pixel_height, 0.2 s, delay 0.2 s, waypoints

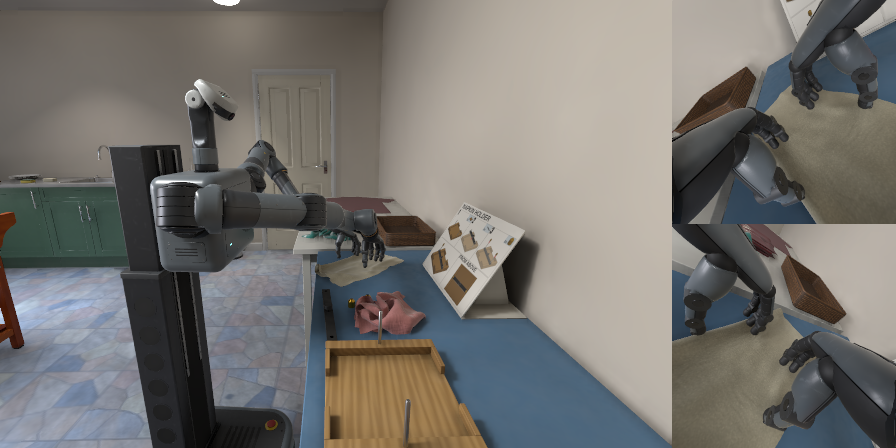R 131 460 1211, -4 100 3, 48 -1 88, 64, tips 17 6 124, 27 87 124, 6 87 124, -16 87 121. L 47 461 1297, 3 100 -4, -91 1 -41, 64, tips 17 -7 124, 27 -87 125, 6 -87 124, -16 -87 121. Base. Camera 502, 0 25 97, 100 0 0

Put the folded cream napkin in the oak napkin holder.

R368266012500499499499t500500500i500500500r500500500 L346259011500499500501t500500500i500499500m500500500r500500500 B500500500
